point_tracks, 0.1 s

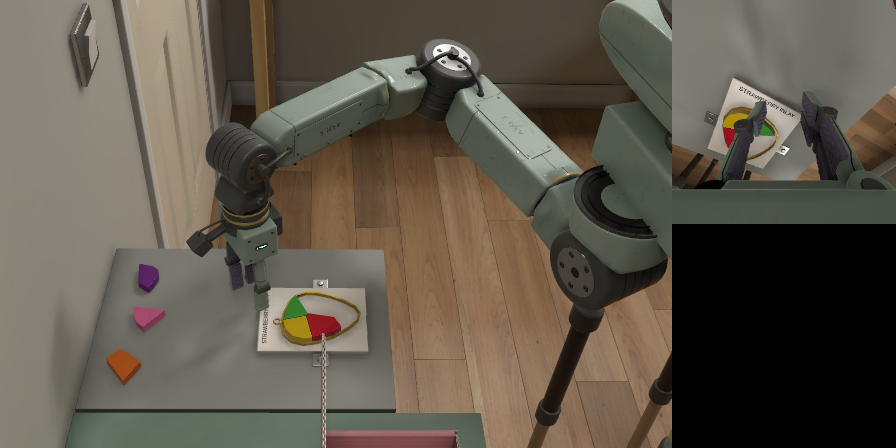R -123 94 1186, -1 73 68, -51 -59 62, 45. Base. Camera 942, 2 -73 -69
0: (246.5, 227.5, 1.104)
1: (261.5, 300.7, 1.165)
2: (241.8, 272.6, 1.206)
base: (0.000, 0.000, 0.000)

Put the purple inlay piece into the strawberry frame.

0: (203.6, 214.5, 1.122)
1: (227.5, 282.6, 1.191)
2: (194.6, 264.1, 1.217)
